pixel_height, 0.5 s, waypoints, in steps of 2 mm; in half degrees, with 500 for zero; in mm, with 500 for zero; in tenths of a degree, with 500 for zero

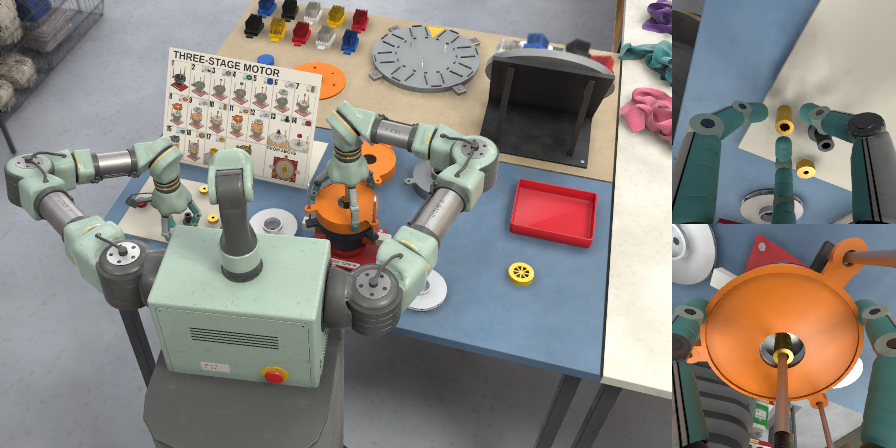R 22 1257 1227, 0 100 0, 96 0 -29, 138, tips 0 -79 146, 65 37 147, -67 37 147. L -391 1372 1251, 0 100 0, -70 0 72, 35, tips 0 26 146, 22 -13 146, -22 -13 146. Base. Camera 2211, 0 74 68, 100 0 0

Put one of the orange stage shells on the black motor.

R347182509500500500505t500494499i505503500m494503499 L177228419500500500499t500499500i500500500m500500500 B500500500
